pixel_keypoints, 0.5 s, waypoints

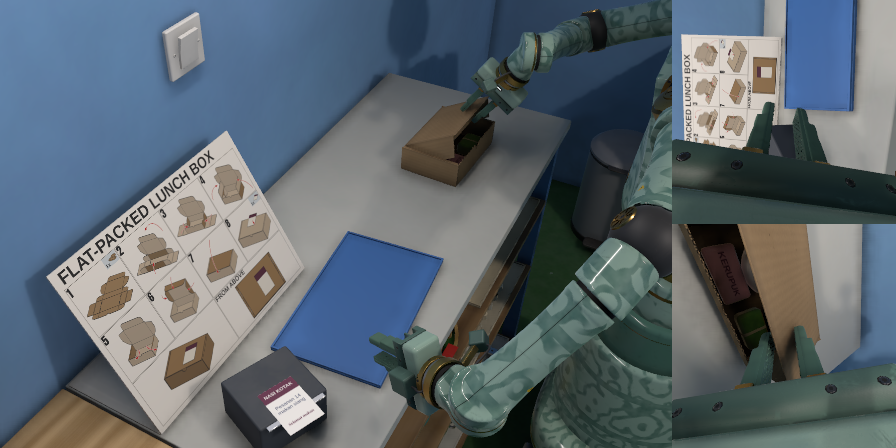R 300 -249 1639, -47 45 76, -71 -70 -3, 25. L 68 189 1121, -55 -18 81, 23 91 36, 23. Base. Camera 971, 0 -77 -64

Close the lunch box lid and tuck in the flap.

R675302506646360506630332505 L596726500547703500541667500 B500500500
